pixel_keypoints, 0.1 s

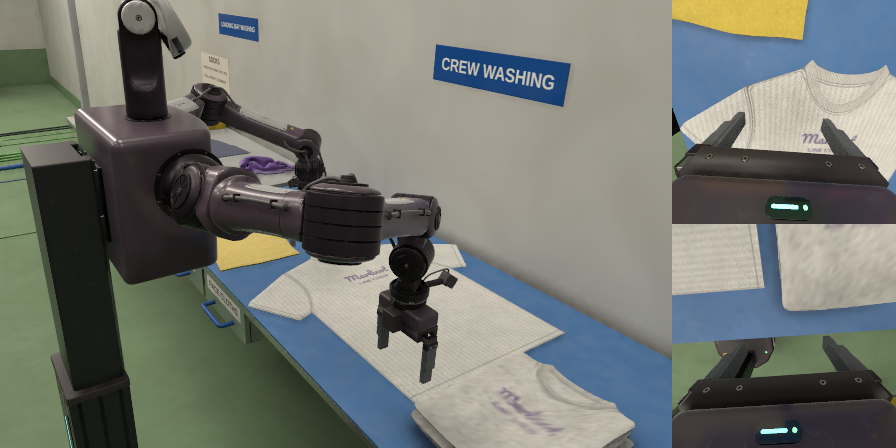R 124 247 1055, -2 92 39, 56 34 -76, 110. L -74 38 1682, 1 92 40, 85 -22 48, 110. Base. Camera 1629, 2 -92 -39

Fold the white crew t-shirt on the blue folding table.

R571614500 L470456505489506505451519503 B500500500
